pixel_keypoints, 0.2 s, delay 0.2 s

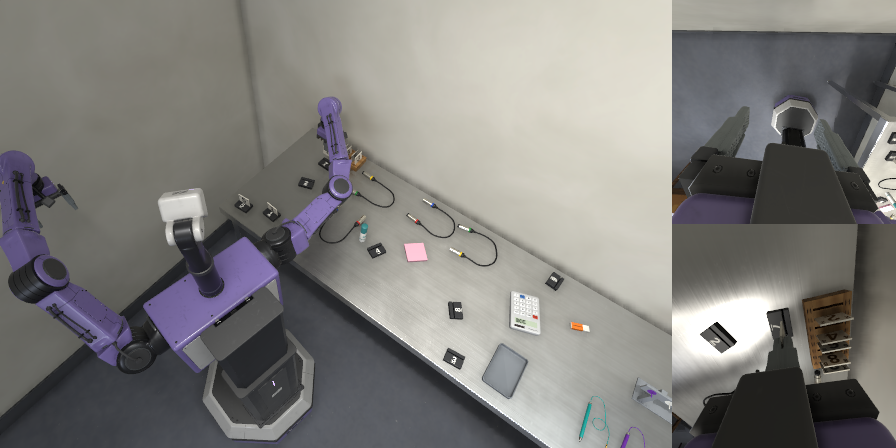R -33 -320 1648, -5 56 83, 63 -62 46, 2. L -854 -32 1195, -5 56 83, 73 -54 41, 94. Base. Camera 1291, 5 -56 -83

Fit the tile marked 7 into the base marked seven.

R492359514490392515492390511 L198446500 B500500500
